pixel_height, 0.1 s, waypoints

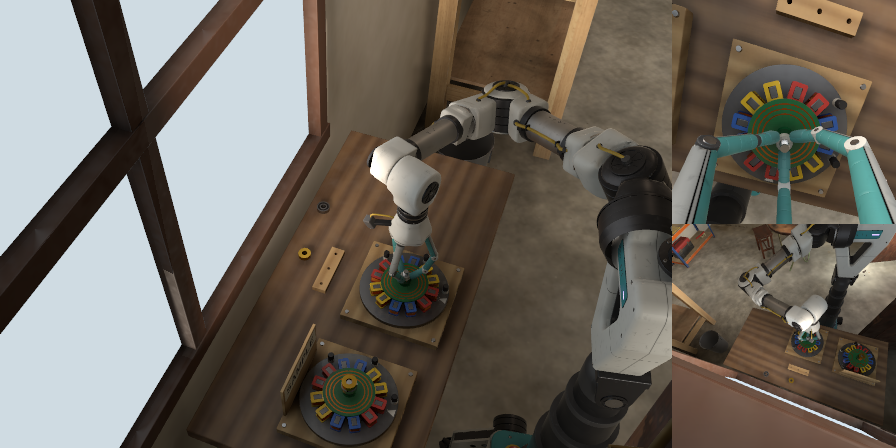R 143 1305 936, 0 100 0, 58 0 82, 14, tips 0 -12 199, 12 8 199, -12 7 199. Base. Camera 1386, 0 77 64, 100 0 0

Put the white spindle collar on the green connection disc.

R404275073501500500486t500507498i489493496m511492495 B500500500
